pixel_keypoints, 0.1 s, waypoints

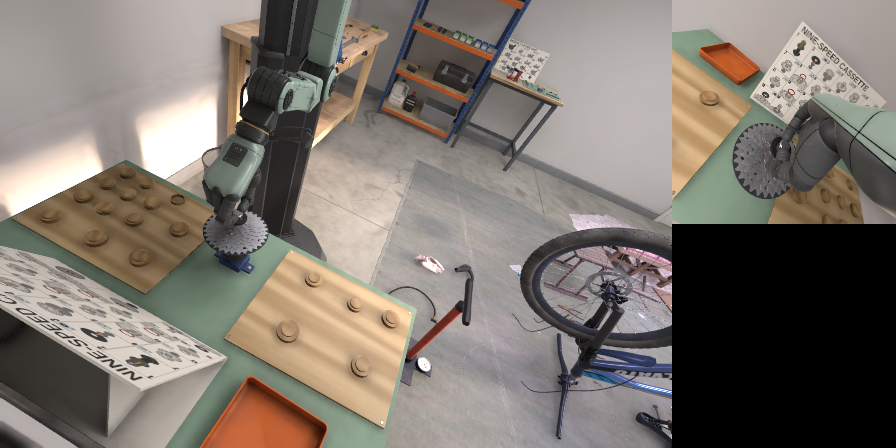R -211 -14 651, -26 69 67, -36 58 -73, 4, tips 22 38 128, 25 70 131, 8 54 76, -13 51 67. Base. Camera 637, 26 -68 -68

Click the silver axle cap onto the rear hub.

R404423506403487502398495509t503524488i505478485m500500500r500500500 B500500501
